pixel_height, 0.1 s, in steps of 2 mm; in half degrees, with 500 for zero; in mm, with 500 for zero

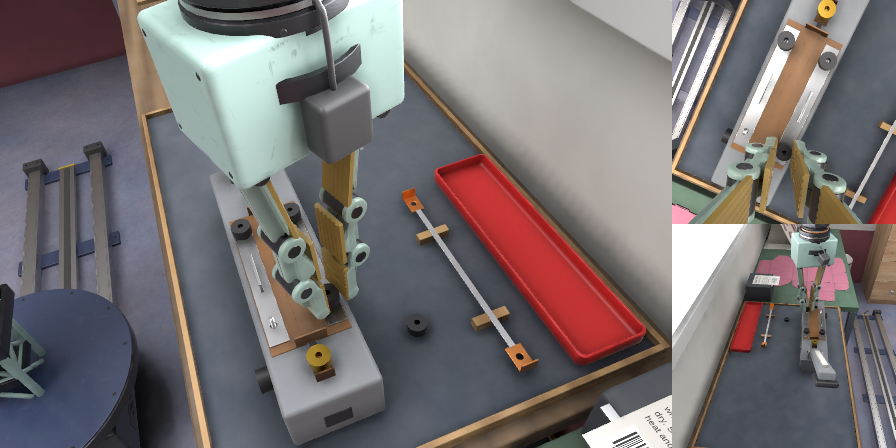R -48 354 275, 0 100 0, 79 0 61, 17. Camera 1245, -8 72 69, 99 11 0

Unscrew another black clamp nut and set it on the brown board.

R324278446500500500483
